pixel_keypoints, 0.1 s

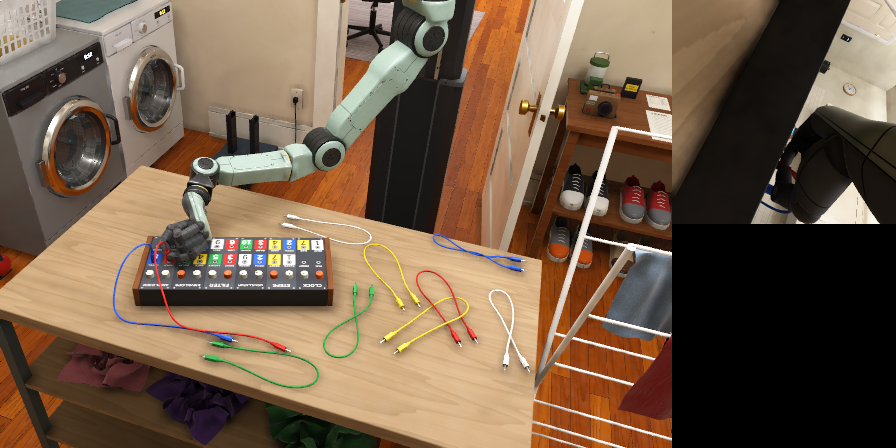R -394 73 1379, -65 60 -46, 75 41 -52, 0, tips 23 43 129, 25 66 131, 8 54 76, -14 52 67. Base. Camera 993, 6 -79 -60

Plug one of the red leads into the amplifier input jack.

R370504505328549506333554506t504523486i506476482m500500500r500500500 B500500500
